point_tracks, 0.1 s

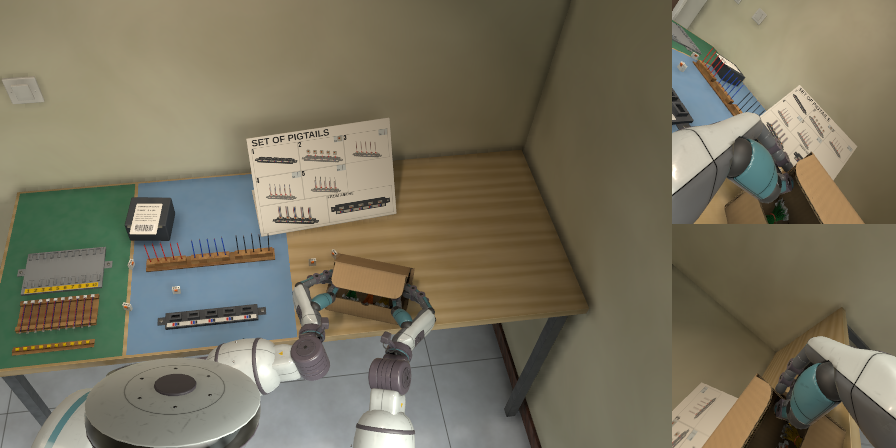R 178 182 1774, -27 -63 73, 96 -21 18, 8, tips 20 41 153, 31 71 155, 6 68 155. L -11 146 1797, 62 -46 63, 77 49 -39, 2, tips 21 -44 153, 30 -68 156, 6 -65 153. Base. Camera 2403, 1 -63 -78
0: (419.7, 326.3, 1.686)
1: (398.0, 293.6, 1.771)
2: (408.1, 291.2, 1.776)
3: (0.020, 0.041, 0.153)
4: (0.031, 0.071, 0.155)
5: (0.006, 0.068, 0.155)
10: (301.3, 302.5, 1.721)
11: (334.0, 280.3, 1.793)
12: (327.5, 276.0, 1.802)
13: (0.021, -0.044, 0.153)
14: (0.030, -0.068, 0.156)
15: (0.006, -0.065, 0.153)
base: (0.000, 0.000, 0.000)

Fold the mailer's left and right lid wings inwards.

0: (419.9, 327.6, 1.685)
1: (396.2, 295.5, 1.769)
2: (409.6, 292.3, 1.776)
3: (0.020, 0.035, 0.153)
4: (0.031, 0.076, 0.154)
5: (0.006, 0.076, 0.155)
10: (302.0, 302.5, 1.722)
11: (334.6, 280.7, 1.794)
12: (328.9, 276.6, 1.802)
13: (0.023, -0.059, 0.149)
14: (0.029, -0.053, 0.151)
15: (0.006, -0.062, 0.152)
